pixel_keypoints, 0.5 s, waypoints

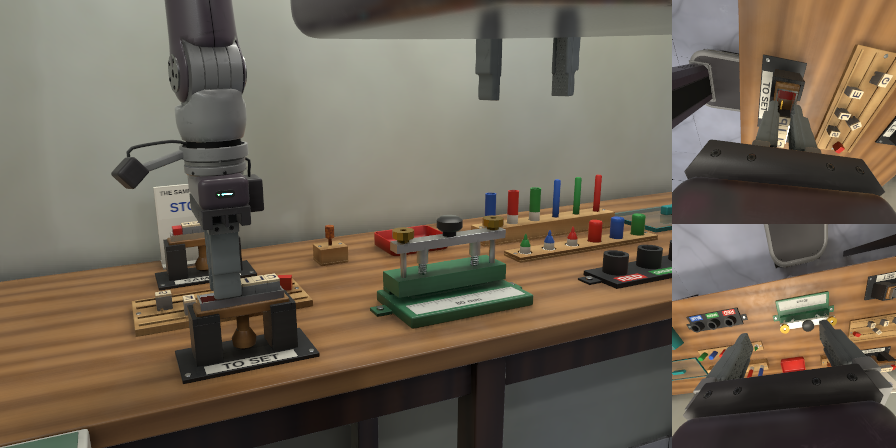R 223 -159 701, 4 97 25, -93 12 -34, 94. L -122 64 657, 3 97 26, -35 -23 91, 19. Base. Camera 309, -3 -97 -25

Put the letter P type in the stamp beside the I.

R693138500 L381424500385572517395599482 B500500500
